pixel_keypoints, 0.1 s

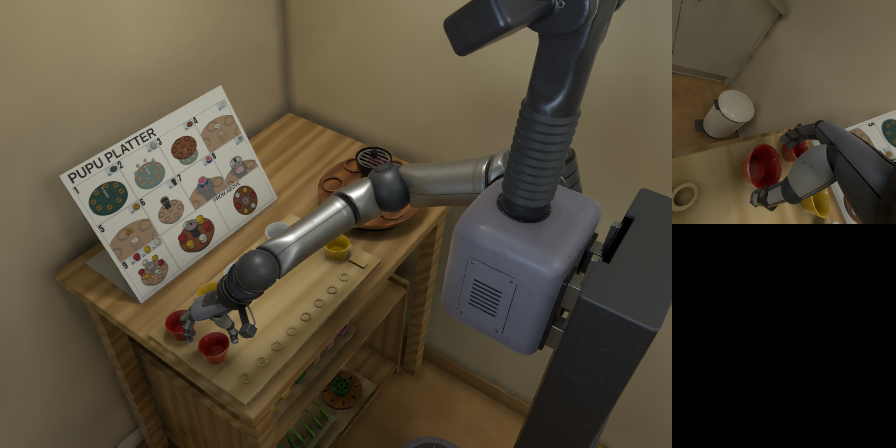R -227 206 1111, 0 73 68, -99 -8 8, 68, tips 13 -1 104, 20 80 105, 5 79 105, -8 34 55. Base. Camera 975, 0 -73 -68

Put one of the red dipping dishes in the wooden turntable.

R367607506399673506356667505t500506500i500495500m500494500r500500500
